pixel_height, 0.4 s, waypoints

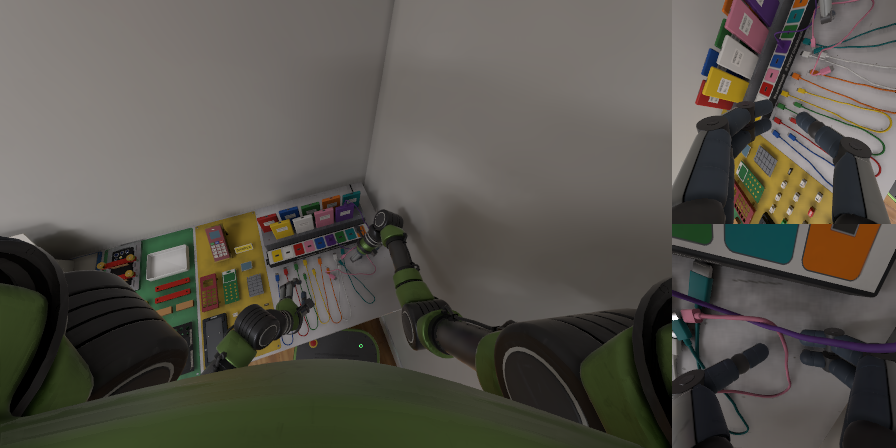R 118 944 365, 1 100 7, 82 -5 57, 30, tips 0 -24 129, 12 23 131, -12 23 131. L -114 779 181, 10 66 74, 52 60 -61, 26, tips 0 22 145, 12 -21 147, -12 -21 146. Base. Head 3 62. Camera 953, 0 88 47, 100 0 0

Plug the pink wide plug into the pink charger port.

R364253006500500500491t500505500i500495500m500495500 L298289173500500500501t500500500i500499500m500501500 E500500
